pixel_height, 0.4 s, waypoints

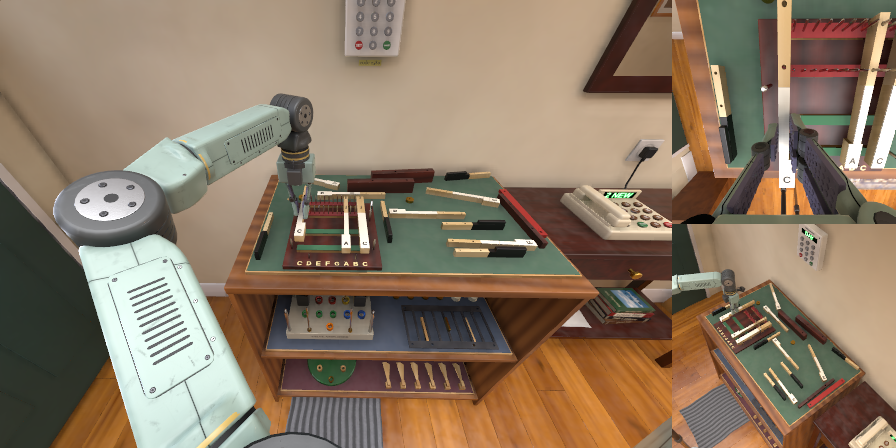R -93 412 561, -1 100 0, 100 1 -2, 12. Base. Camera 519, 0 64 77, 100 0 0

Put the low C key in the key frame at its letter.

R300210099501500500488
